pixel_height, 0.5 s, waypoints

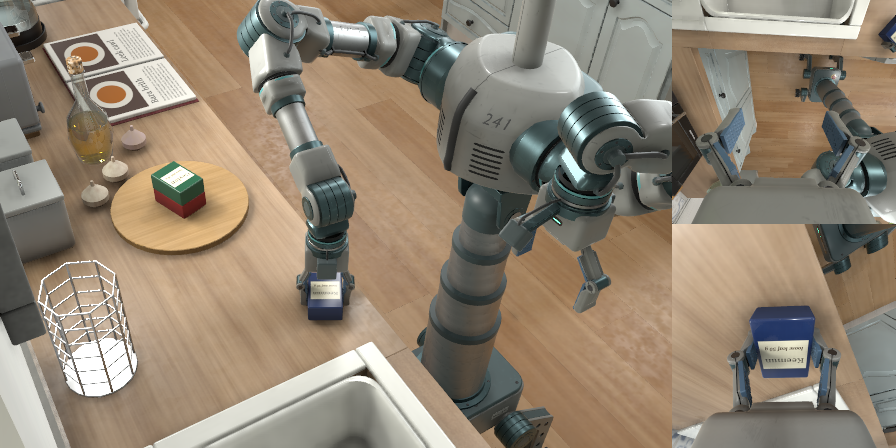R 12 981 877, 0 100 0, 100 0 2, 59. L 284 659 626, 0 100 0, -52 0 85, 96. Base. Camera 995, 2 68 74, 100 -3 0

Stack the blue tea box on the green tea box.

R324291026500499500498 L550278335 B500500500
